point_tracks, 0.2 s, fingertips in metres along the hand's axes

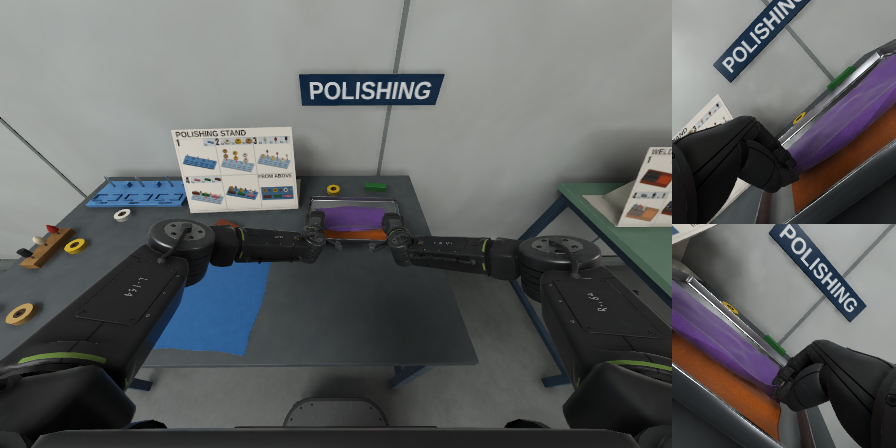R 172 9 787, 1 21 98, 3 -98 21, 0, tips 12 34 103, 18 44 105, 3 45 105, -10 39 102, -23 42 92. L -52 3 793, 2 20 98, -3 98 -20, 0, tips 12 -26 105, 17 -38 104, 4 -37 105, -10 -38 102, -23 -40 92. Base. Head 0 48. Camera 630, 0 -67 -75
0: (392.1, 217.6, 0.670)
1: (384.1, 228.2, 0.785)
2: (384.0, 222.7, 0.789)
3 thumb: (0.012, 0.034, 0.103)
4 index: (0.018, 0.044, 0.105)
5 middle: (0.003, 0.045, 0.105)
6 ring: (-0.010, 0.039, 0.102)
7 little: (-0.023, 0.042, 0.092)
10: (317.2, 215.7, 0.676)
11: (320.3, 226.5, 0.791)
12: (320.5, 221.0, 0.795)
13 thumb: (0.012, -0.026, 0.105)
14 index: (0.017, -0.038, 0.104)
15 middle: (0.004, -0.037, 0.105)
16 ring: (-0.010, -0.038, 0.102)
17 little: (-0.023, -0.040, 0.092)
base: (0.000, 0.000, 0.000)
head: (-0.001, 0.838)

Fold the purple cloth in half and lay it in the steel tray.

0: (392.0, 218.3, 0.669)
1: (384.0, 228.9, 0.785)
2: (384.0, 223.2, 0.789)
3 thumb: (0.014, 0.043, 0.100)
4 index: (0.017, 0.038, 0.103)
5 middle: (0.003, 0.043, 0.104)
10: (317.1, 216.5, 0.676)
11: (320.2, 227.2, 0.791)
12: (320.4, 221.6, 0.795)
13 thumb: (0.013, -0.041, 0.100)
14 index: (0.016, -0.033, 0.102)
15 middle: (0.003, -0.035, 0.104)
16 ring: (-0.010, -0.039, 0.102)
